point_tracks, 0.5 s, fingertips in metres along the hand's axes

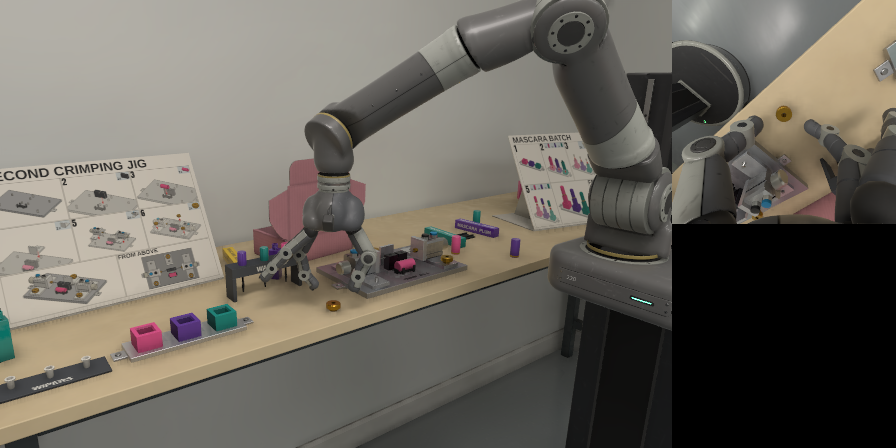R -5 106 1004, -1 96 27, -99 -5 14, 55, tips 0 -41 176, 30 124 157, 0 38 178, -30 123 159. Base. Camera 1283, 0 -96 -27
0: (332.7, 217.8, 0.972)
1: (352.0, 280.0, 0.998)
2: (312.8, 277.6, 1.009)
3 thumb: (0.000, -0.041, 0.176)
4 index: (0.030, 0.124, 0.157)
5 middle: (0.000, 0.038, 0.178)
6 ring: (-0.030, 0.123, 0.159)
base: (0.000, 0.000, 0.000)

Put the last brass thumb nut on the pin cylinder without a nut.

0: (332.8, 236.3, 0.982)
1: (347.1, 297.0, 1.010)
2: (318.1, 295.1, 1.018)
3 thumb: (0.000, -0.030, 0.176)
5 middle: (0.000, 0.028, 0.178)
6 ring: (-0.030, 0.126, 0.156)
